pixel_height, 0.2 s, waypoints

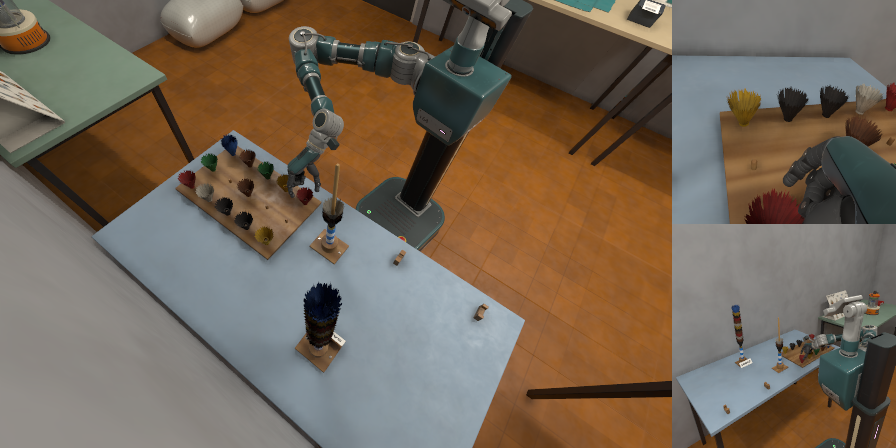R -49 833 592, 14 89 -43, -95 -1 -32, 43, tips 15 7 124, 15 87 125, 6 43 75, -10 40 66, -21 39 59. Base. Camera 898, 6 87 49, 100 -6 0

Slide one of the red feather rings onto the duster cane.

R304192054500500500499t500500500i500500500m500500499r500500500l500500500 B500500500
